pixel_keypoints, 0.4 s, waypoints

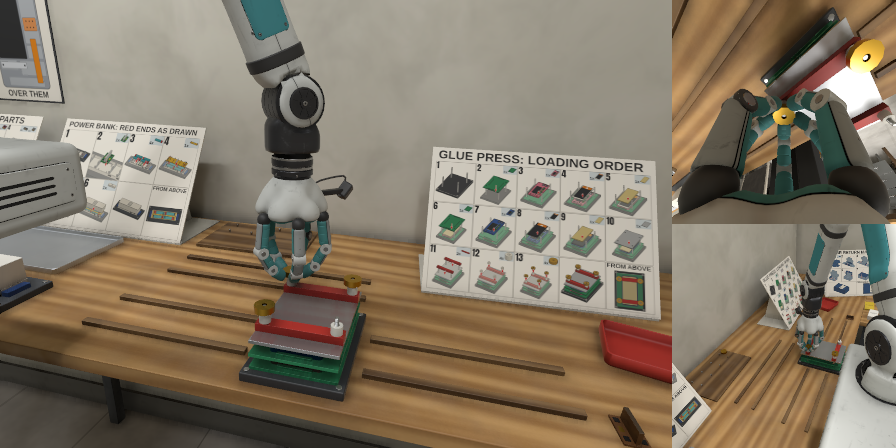R -70 71 606, -4 95 32, -32 29 -90, 22, tips 0 -18 146, 19 -6 145, 11 15 146, -11 15 146, -19 -6 146. Base. Camera 361, 4 -95 -32

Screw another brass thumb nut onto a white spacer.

R456457500466561497443572506t500498501i502499501m501501500r499502500l498499500 B500500500
